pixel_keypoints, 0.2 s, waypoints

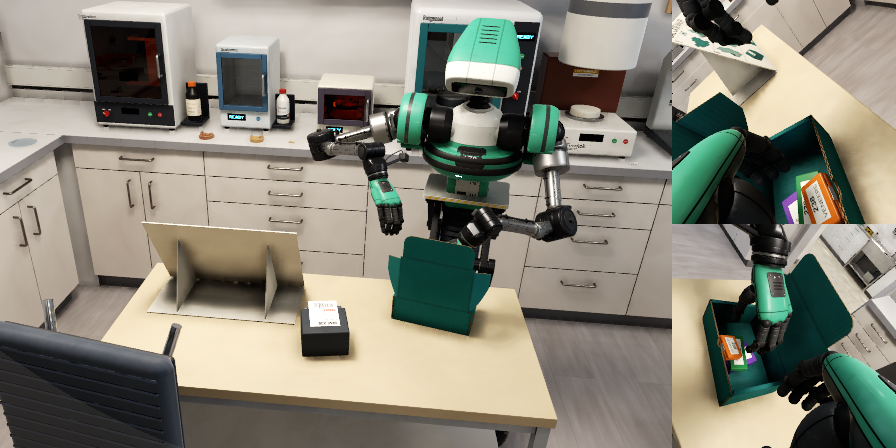R 155 4 1713, -3 89 45, 42 42 -80, 51, tips 15 15 125, 21 81 126, 4 81 125, -13 81 122, -28 90 109. L 294 152 1663, -4 90 44, 99 10 -11, 58, tips 15 -8 124, 21 -81 125, 4 -82 126, -13 -83 122, -27 -77 109. Base. Camera 1818, 3 -89 -45

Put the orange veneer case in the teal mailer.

R555444500548495496556506504t500509500i500489500m500488500r500488500l500489501 L612503493619562495589559484t500502500i500495500m500496500r500496500l500490500 B500500500
